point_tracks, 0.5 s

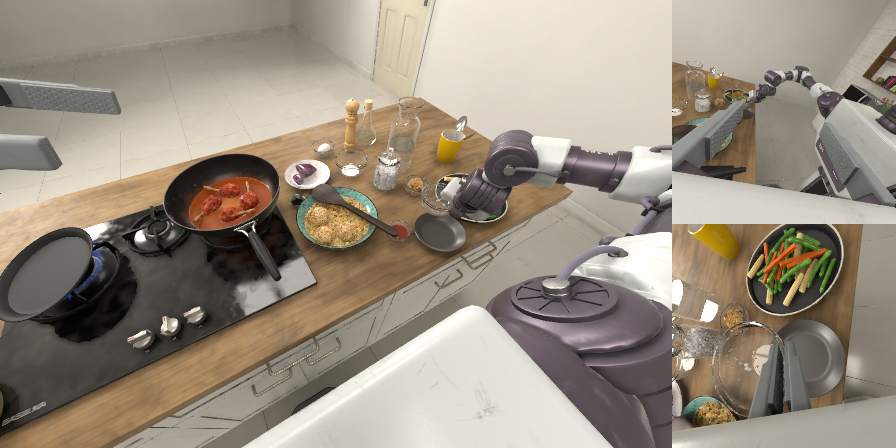R 335 -51 710, 22 6 97, 75 63 -20, 5. L -225 -87 216, 96 -3 27, 22 66 -72, 104. Camera 1494, 0 -63 -77
0: (466.7, 198.4, 0.593)
1: (450.5, 202.1, 0.713)
2: (458.1, 207.7, 0.708)
10: (-133.1, 109.3, 0.184)
11: (23.5, 155.2, 0.172)
12: (103.1, 99.1, 0.261)

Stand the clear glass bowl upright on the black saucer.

0: (470.6, 220.4, 0.618)
1: (457.6, 221.6, 0.736)
2: (463.2, 226.4, 0.731)
10: (-132.0, 109.3, 0.185)
11: (24.3, 154.9, 0.172)
12: (103.3, 98.9, 0.261)
